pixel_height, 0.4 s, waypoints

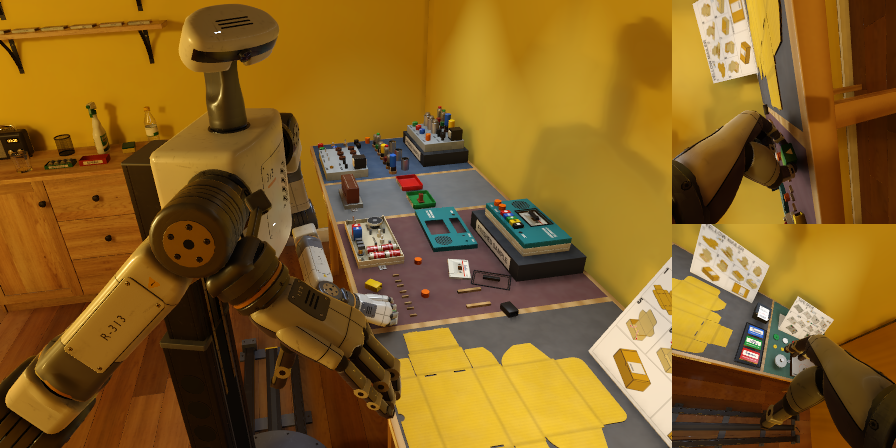R -23 400 377, 0 100 0, 99 0 -15, 96, tips 15 -12 123, 21 106 124, 4 106 125, -13 107 122, -28 104 102. L 95 877 1063, 37 59 71, -89 0 46, 14, tips 15 -25 124, 15 -65 125, 6 -44 72, -10 -40 64, -21 -39 58. Base. Camera 891, -2 48 88, 100 5 0

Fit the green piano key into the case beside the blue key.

L386315014500500500486t502484495i503516496m500500496r500500495l501500496 B500500500
